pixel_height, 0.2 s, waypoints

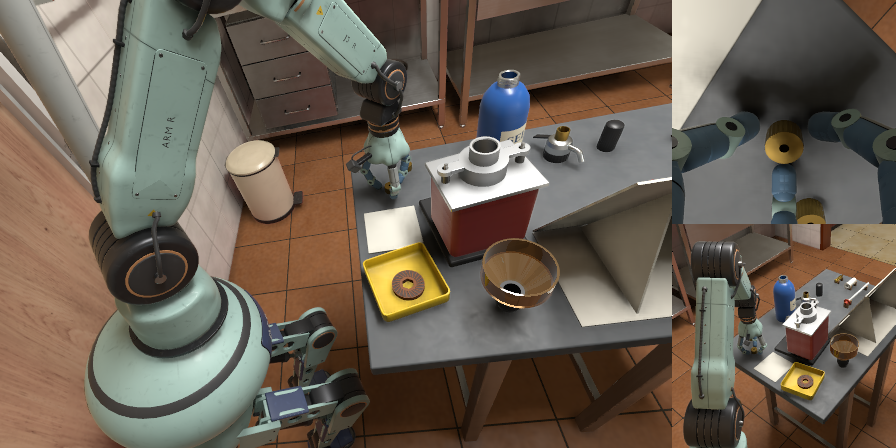R 12 566 606, -1 100 -1, -17 1 98, 38, tips 0 -27 147, 23 13 146, -23 14 147. Base. Camera 583, -15 73 66, 98 20 0

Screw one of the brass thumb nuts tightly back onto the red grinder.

R389184017500500500490t500505500i496498500m504498500 B500500500
